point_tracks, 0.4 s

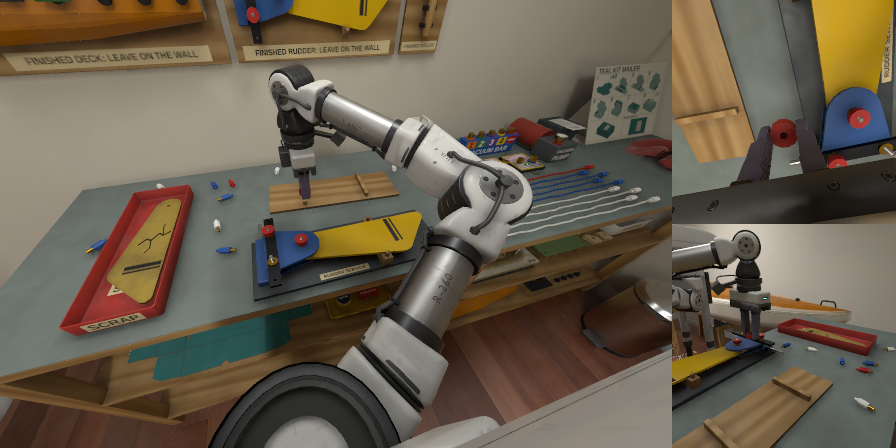R -78 -85 567, 0 71 71, 26 68 -68, 27. Base. Camera 473, 0 -71 -71
0: (298.2, 142.7, 0.482)
1: (302.2, 183.5, 0.583)
2: (305.3, 194.5, 0.551)
base: (0.000, 0.000, 0.000)

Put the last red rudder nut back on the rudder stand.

0: (283.2, 154.0, 0.437)
1: (287.8, 201.5, 0.524)
2: (295.5, 203.7, 0.518)
